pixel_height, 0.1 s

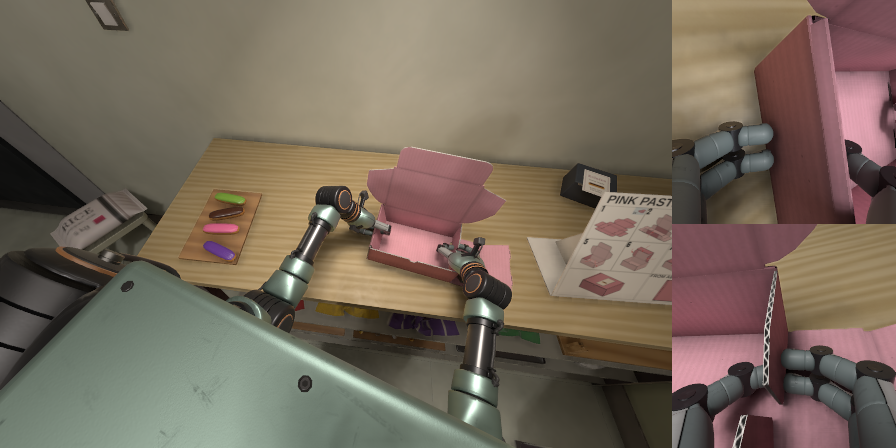R 360 679 382, 13 59 80, 97 9 -22, 0, tips 0 -10 129, 12 5 129, -12 6 131. L 130 676 436, 58 81 11, 75 -48 -45, 24, tips 0 25 129, 12 -17 130, -12 -16 129. Base. Camera 697, 0 82 57, 100 0 0

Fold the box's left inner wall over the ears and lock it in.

R451248006502500500500t500512492i500491496m500490493 L376231019499500499482t500485493i500511496m500511496 B500500500
